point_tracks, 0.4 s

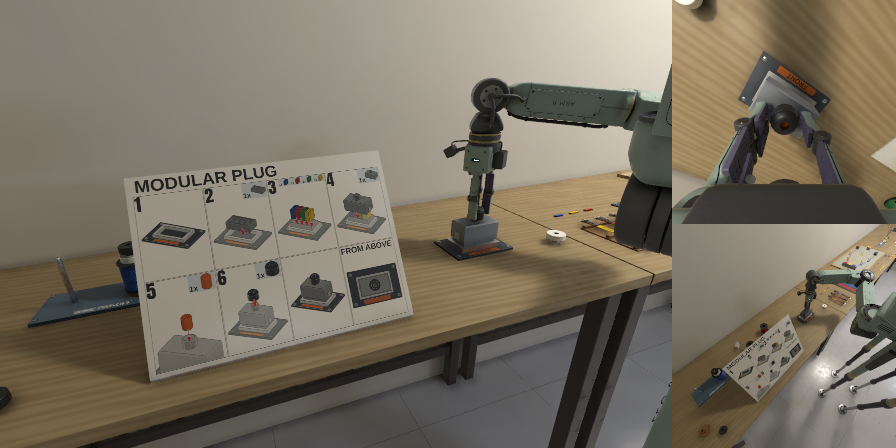R 325 -36 810, 5 92 38, -63 32 -71, 41. Base. Camera 390, -5 -92 -38
0: (481.4, 155.7, 0.764)
1: (479.9, 203.6, 0.831)
2: (470.8, 211.3, 0.788)
base: (0.000, 0.000, 0.000)

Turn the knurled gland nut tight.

0: (481.6, 156.0, 0.763)
1: (468.0, 203.6, 0.836)
2: (484.0, 212.0, 0.782)
